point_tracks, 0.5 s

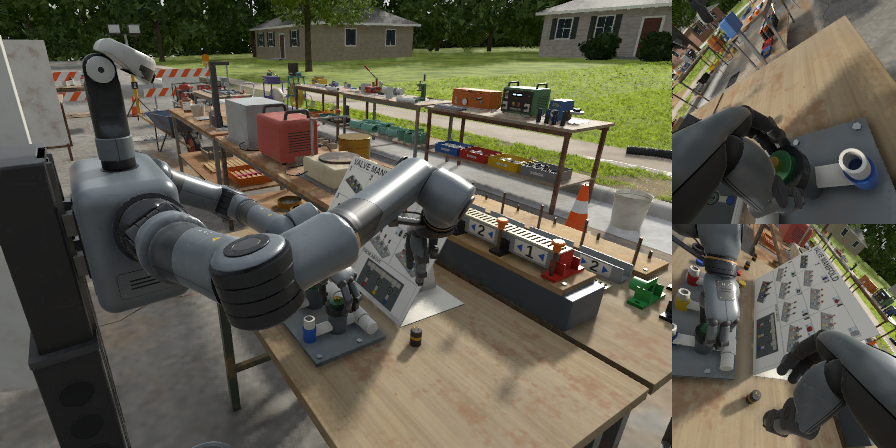R 165 93 846, 0 92 39, 1 -39 92, 46, tips 17 16 124, 26 78 125, 6 78 125, -13 40 67. L 0 197 1020, 0 92 40, -81 -23 53, 51, tips 17 -14 123, 27 -81 124, 6 -82 124, -13 -40 61. Base. Camera 665, 0 -92 -39
0: (421.1, 214.1, 0.799)
1: (419.2, 277.2, 0.816)
2: (413.6, 261.3, 0.876)
3: (0.017, 0.016, 0.124)
4: (0.026, 0.078, 0.125)
5: (0.006, 0.078, 0.125)
6: (-0.013, 0.040, 0.067)
10: (334.8, 260.3, 0.972)
11: (323.5, 298.7, 1.039)
12: (347.0, 308.3, 1.001)
13: (0.017, -0.014, 0.123)
14: (0.027, -0.081, 0.124)
15: (0.006, -0.082, 0.124)
16: (-0.013, -0.040, 0.061)
base: (0.000, 0.000, 0.000)

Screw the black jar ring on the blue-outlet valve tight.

0: (421.0, 214.1, 0.799)
1: (419.1, 277.2, 0.816)
2: (413.5, 261.3, 0.876)
4: (0.027, 0.078, 0.125)
6: (-0.013, 0.040, 0.066)
10: (335.7, 259.4, 0.976)
11: (336.6, 296.2, 1.050)
12: (334.7, 309.2, 0.998)
13: (0.018, -0.040, 0.118)
14: (0.026, -0.066, 0.122)
15: (0.006, -0.067, 0.121)
16: (-0.013, -0.041, 0.057)
